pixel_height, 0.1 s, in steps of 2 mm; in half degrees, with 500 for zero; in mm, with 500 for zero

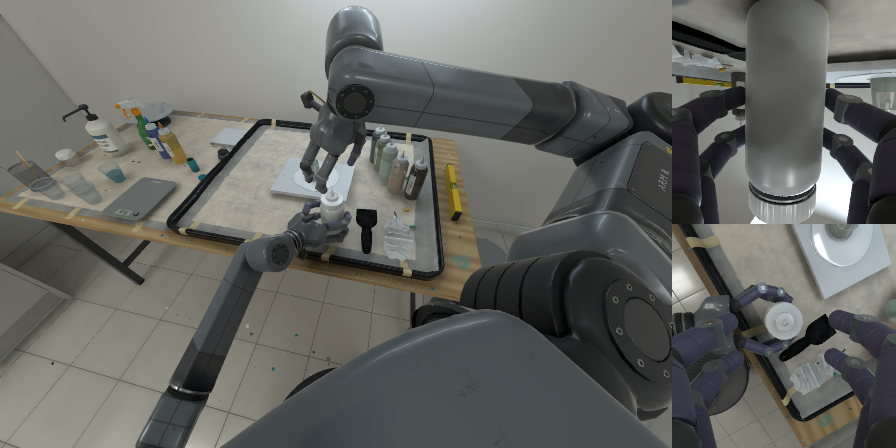R -12 342 468, -14 95 28, 61 -14 78, 90, tips 22 -55 176, 22 54 176, -22 54 176, -22 -55 175. L -8 540 495, 54 34 77, -82 0 57, 69, tips 22 45 176, 22 -44 176, -22 -40 176, -22 41 175. Camera 1403, 0 76 65, 100 0 0

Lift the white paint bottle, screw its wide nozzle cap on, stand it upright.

R330168530500500500501t500500500i500500500m500500500r500500500 L332215431500500500508t500505500i500495500m500492500r500507500
